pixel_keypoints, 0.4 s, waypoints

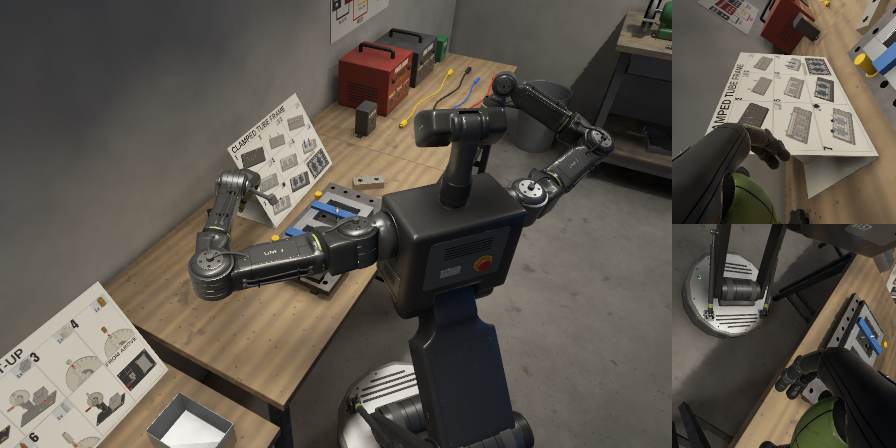R 423 -224 1516, -4 39 92, -50 79 -35, 50, tips 15 14 124, 24 79 126, 7 79 126, -10 40 66, -21 39 59. L -262 -77 1456, -26 50 82, -29 78 -56, 68, tips 15 -5 124, 24 -88 125, 6 -88 126, -10 -40 66, -21 -39 59. Base. Camera 1892, 1 -76 -65

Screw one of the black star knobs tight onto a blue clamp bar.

R648357501t500500500i500501500m500500500r500500500l500500500 L377415587377474568383444577t500500500i500500500m500500500r500500500l500500500 B500500500
